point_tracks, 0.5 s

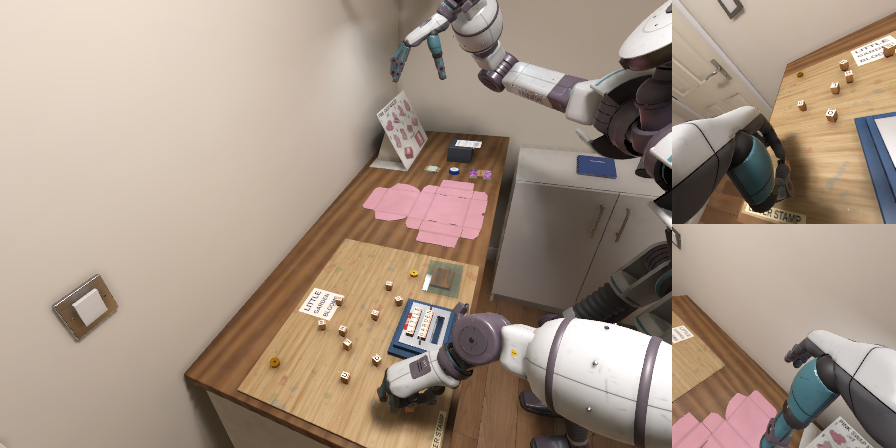R 260 -467 1136, 8 83 56, -98 -3 19, 119, tips 21 -14 152, 30 130 154, 6 130 155. L 151 375 751, 8 83 56, 99 -11 1, 3, tips 24 -40 133, 27 -73 135, 9 -55 86. Base. Camera 1644, -8 -83 -56
0: (419.9, 31.3, 1.069)
1: (440.8, 73.2, 1.123)
2: (395.4, 75.1, 1.149)
3: (0.021, -0.014, 0.152)
4: (0.030, 0.130, 0.154)
5: (0.006, 0.130, 0.155)
10: (409.8, 369.1, 0.684)
11: (413.5, 403.3, 0.751)
12: (402.4, 404.5, 0.751)
13: (0.024, -0.040, 0.133)
14: (0.027, -0.073, 0.135)
15: (0.009, -0.055, 0.086)
base: (0.000, 0.000, 0.000)

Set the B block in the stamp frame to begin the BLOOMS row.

0: (420.0, 31.3, 1.069)
1: (440.9, 73.2, 1.123)
2: (395.5, 75.1, 1.149)
10: (427.0, 321.6, 0.710)
11: (425.9, 359.7, 0.776)
12: (416.4, 359.0, 0.779)
13: (0.025, -0.048, 0.130)
14: (0.028, -0.066, 0.132)
15: (0.009, -0.055, 0.080)
